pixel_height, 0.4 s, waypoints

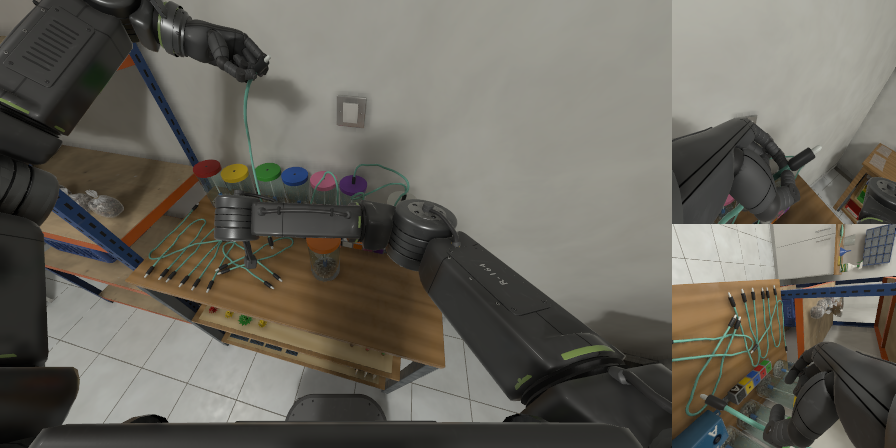R -215 418 357, 20 74 64, -98 16 13, 15, tips 14 20 91, 14 59 91, 5 36 62, -8 34 55, -18 33 50. L -125 121 426, 67 57 -47, -57 0 -82, 0, tips 15 -30 90, 16 -44 92, 6 -38 52, -8 -37 47, -19 -36 43. Base. Head 0 49. Camera 671, 0 75 66, 100 0 0

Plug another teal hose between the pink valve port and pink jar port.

R256235222506500527501t500500500i499500500m500500500r500500500l500500499 L260077551t501485492i503515490m500500500r500500500l500500500 B500500500 E501500
